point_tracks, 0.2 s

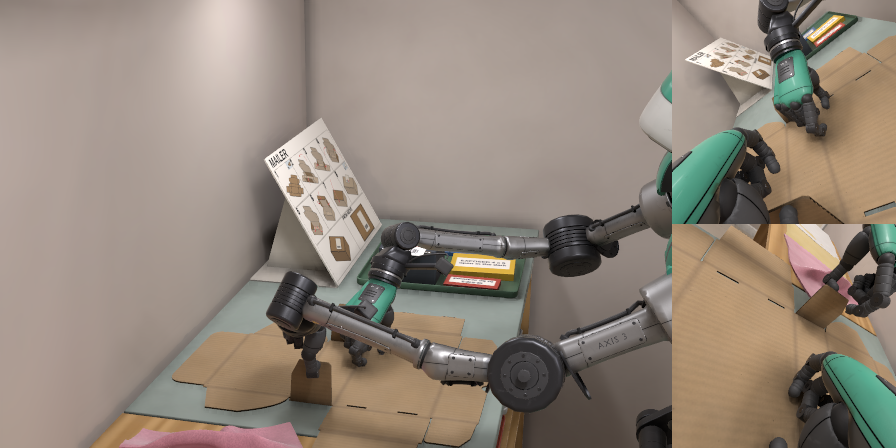R 62 237 1668, -1 95 31, -59 24 -77, 26, tips 16 19 106, 16 76 107, 6 43 74, -10 40 66, -21 39 60. L -31 217 1520, 2 85 52, -10 52 -85, 21, tips 18 -24 105, 16 -76 108, 6 -44 74, -10 -40 66, -22 -39 59. Base. Camera 736, -1 -95 -31
0: (372.4, 296.0, 1.631)
1: (378.3, 356.2, 1.686)
2: (363.4, 365.6, 1.650)
3: (0.016, 0.019, 0.106)
4: (0.016, 0.076, 0.107)
5: (0.006, 0.043, 0.074)
6: (-0.010, 0.040, 0.066)
7: (-0.021, 0.039, 0.060)
10: (312.6, 299.4, 1.457)
11: (313.5, 370.0, 1.502)
12: (316.6, 353.2, 1.537)
13: (0.018, -0.024, 0.105)
14: (0.016, -0.076, 0.108)
15: (0.006, -0.044, 0.074)
16: (-0.010, -0.040, 0.066)
17: (-0.022, -0.039, 0.059)
base: (0.000, 0.000, 0.000)

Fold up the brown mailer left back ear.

0: (371.1, 305.1, 1.636)
1: (379.0, 364.0, 1.693)
2: (363.0, 374.9, 1.654)
3: (0.018, 0.018, 0.106)
4: (0.015, 0.081, 0.111)
5: (0.006, 0.043, 0.075)
10: (314.3, 305.4, 1.492)
11: (315.3, 378.4, 1.526)
12: (319.0, 359.2, 1.571)
13: (0.015, -0.013, 0.108)
17: (-0.022, -0.039, 0.060)
base: (0.000, 0.000, -0.001)
